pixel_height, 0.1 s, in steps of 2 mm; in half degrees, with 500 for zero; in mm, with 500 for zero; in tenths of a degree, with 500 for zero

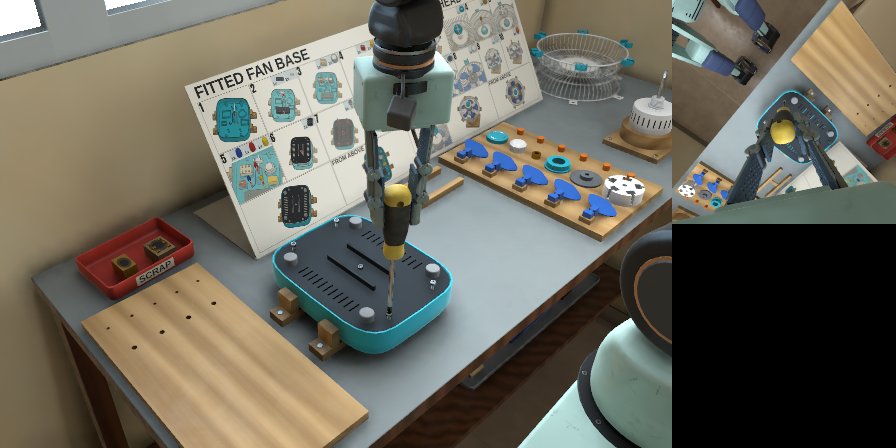R 66 447 640, 0 100 0, -99 0 -17, 31. Base. Camera 1469, -1 59 81, 100 1 0

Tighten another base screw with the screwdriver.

R395208510500556500491 B500500500
